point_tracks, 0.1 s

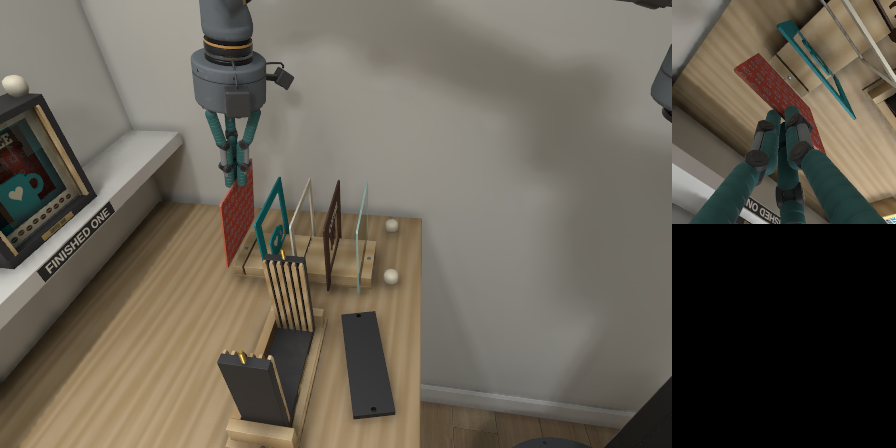R -171 -79 661, -13 75 65, 98 21 -5, 7. Base. Camera 547, -5 -77 -64
0: (230.9, 110.2, 0.582)
1: (226.6, 174.8, 0.661)
2: (242.0, 178.1, 0.660)
base: (0.000, 0.000, 0.000)

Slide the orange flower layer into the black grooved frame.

0: (228.7, 76.5, 0.549)
1: (228.1, 149.8, 0.627)
2: (240.1, 152.1, 0.626)
